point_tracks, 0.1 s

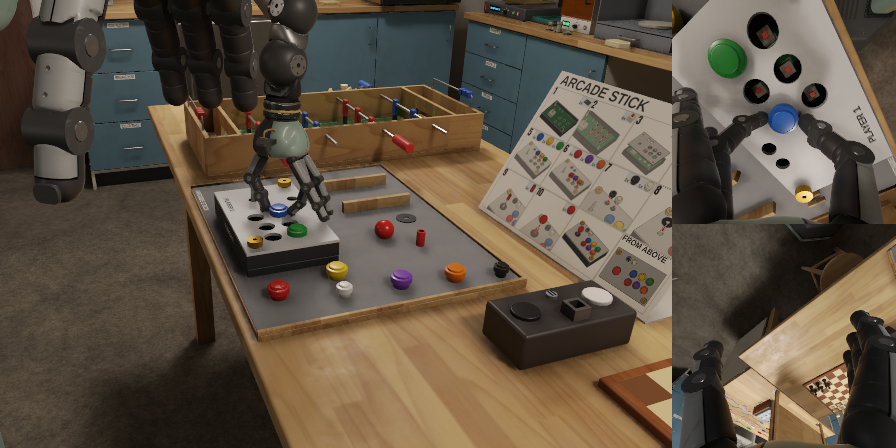R -95 -56 317, -2 90 44, 23 -42 88, 126, tips 0 -75 145, 23 74 147, 0 74 147, -23 74 147. L -97 -33 1056, -6 94 33, -95 -16 27, 30, tips 0 24 145, 23 -89 140, 0 -24 146, -23 -81 144. Base. Camera 507, 2 -90 -44
0: (118.7, -163.0, 0.265)
1: (59.3, 160.4, 0.253)
2: (208.0, 81.5, 0.381)
3: (0.000, -0.075, 0.145)
4: (0.023, 0.074, 0.147)
5: (0.000, 0.074, 0.147)
6: (-0.023, 0.074, 0.147)
10: (280.0, 133.3, 1.017)
11: (264.0, 201.3, 1.063)
12: (291.5, 205.7, 1.049)
13: (0.000, 0.024, 0.145)
14: (0.023, -0.089, 0.140)
15: (0.000, -0.024, 0.146)
16: (-0.023, -0.081, 0.144)
base: (0.000, 0.000, 0.000)

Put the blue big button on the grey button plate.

0: (119.2, -162.9, 0.265)
1: (60.0, 160.2, 0.253)
2: (208.4, 81.5, 0.381)
10: (280.0, 133.1, 1.017)
11: (263.4, 201.1, 1.063)
12: (292.2, 205.7, 1.049)
13: (0.000, 0.027, 0.145)
14: (0.023, -0.090, 0.140)
15: (0.000, -0.025, 0.146)
16: (-0.023, -0.080, 0.144)
